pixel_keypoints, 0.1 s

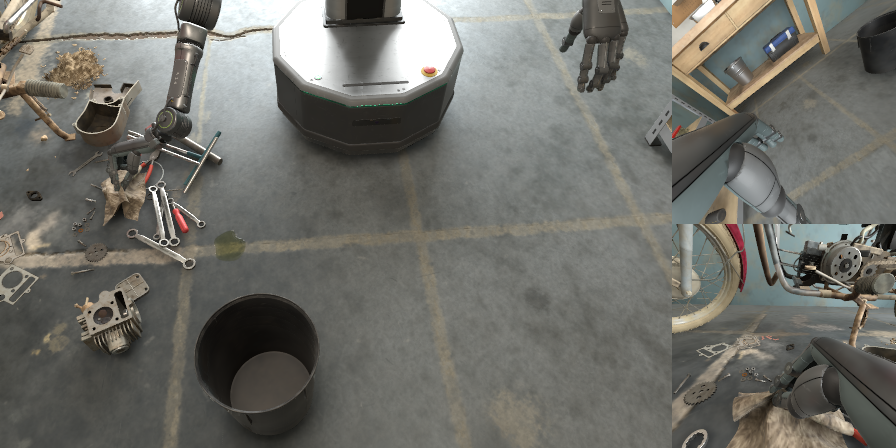R -622 -113 1466, -29 89 35, -96 -29 -5, 0, tips 18 48 149, 31 58 149, 8 60 150, -12 48 74, -25 47 67. L 536 -356 1142, 0 57 82, -8 -82 57, 114, tips 18 13 147, 25 -124 148, 5 -125 149, -15 -125 145, -33 -123 122. Camera 1208, 0 -57 -82

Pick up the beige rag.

R281357461284422462273419461t505541479i491482492m497481488r500500497l500500497 L758191500726235500747292500
